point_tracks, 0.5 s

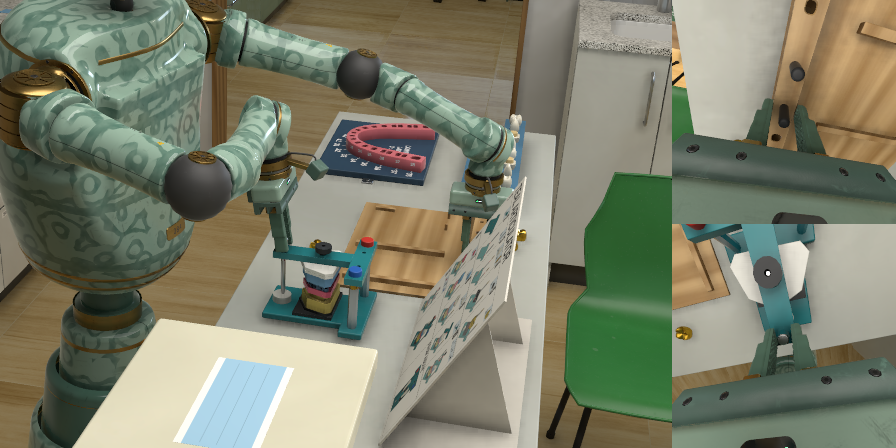R -87 28 1866, 13 91 40, -21 42 -88, 19. L 257 46 2056, -5 90 43, -98 -13 16, 28. Base. Camera 974, 4 -90 -44
0: (271.8, 173.3, 1.818)
1: (285.4, 234.9, 1.883)
2: (279.7, 245.0, 1.849)
10: (481.6, 188.3, 2.004)
11: (461.8, 246.3, 2.060)
12: (487.9, 249.7, 2.053)
base: (0.000, 0.000, 0.000)

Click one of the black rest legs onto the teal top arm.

0: (271.7, 173.3, 1.818)
1: (285.4, 235.0, 1.883)
2: (279.7, 245.1, 1.849)
10: (481.5, 188.0, 2.005)
11: (469.4, 247.0, 2.058)
12: (480.3, 248.4, 2.055)
